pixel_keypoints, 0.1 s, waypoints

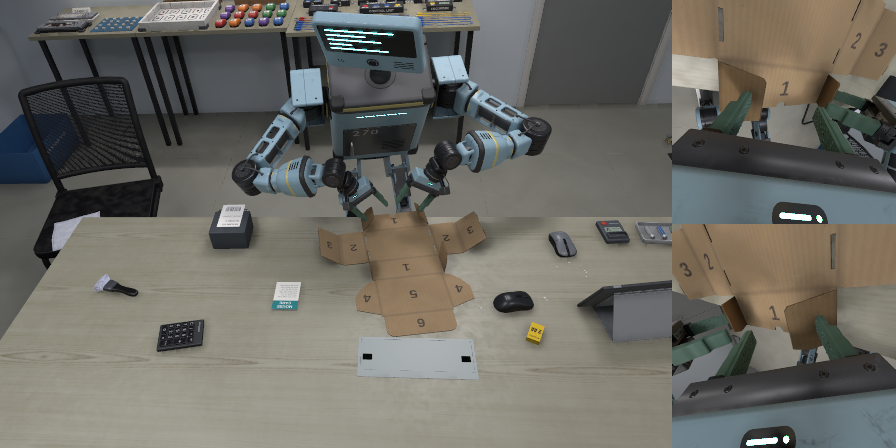R 127 -47 1713, 64 54 55, -76 53 37, 79. L 247 -69 1704, -48 69 54, -87 -30 -38, 81. Base. Camera 1169, -6 -75 -66

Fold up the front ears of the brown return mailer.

R519434486554456489520483490 L595416485560452487594463493 B500501500
